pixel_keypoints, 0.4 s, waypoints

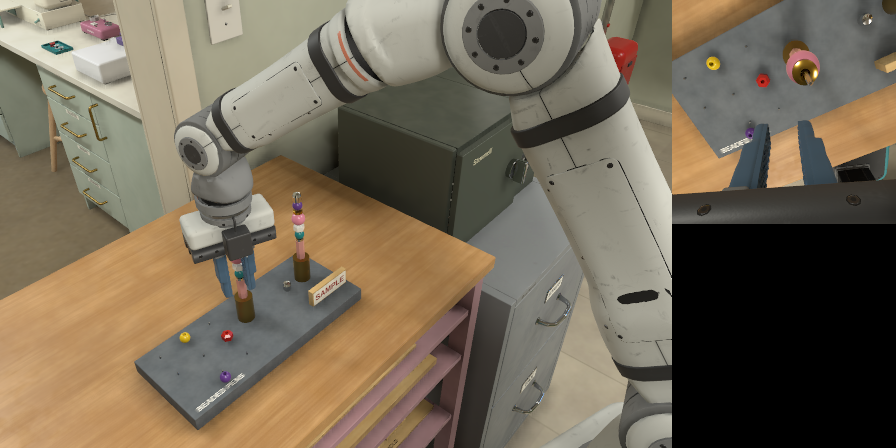R -136 82 802, 2 80 60, 89 -29 35, 22. Camera 688, -2 -80 -60

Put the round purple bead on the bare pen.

R374614496372716496401699496
